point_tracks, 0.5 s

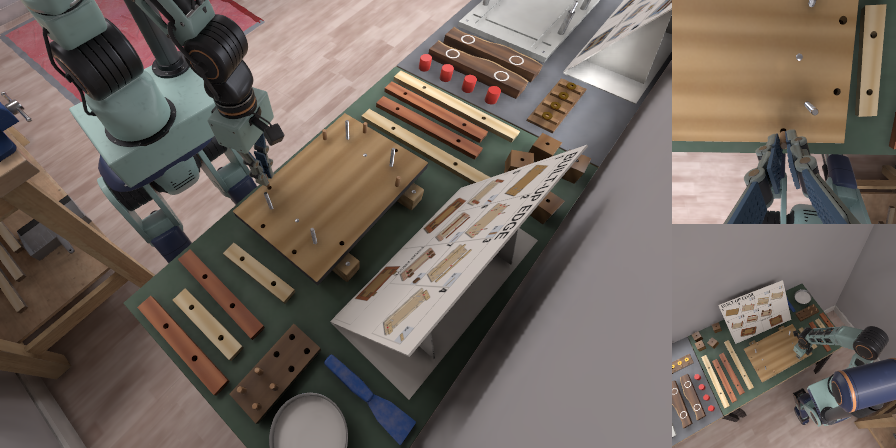R -149 -103 749, 6 49 87, -43 80 -42, 9. Base. Camera 706, -5 -49 -87
0: (246.6, 130.9, 0.645)
1: (265.9, 167.2, 0.755)
2: (258.7, 177.6, 0.743)
base: (0.000, 0.000, 0.000)

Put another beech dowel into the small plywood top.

0: (248.3, 133.9, 0.650)
1: (266.1, 171.1, 0.759)
2: (261.1, 178.3, 0.750)
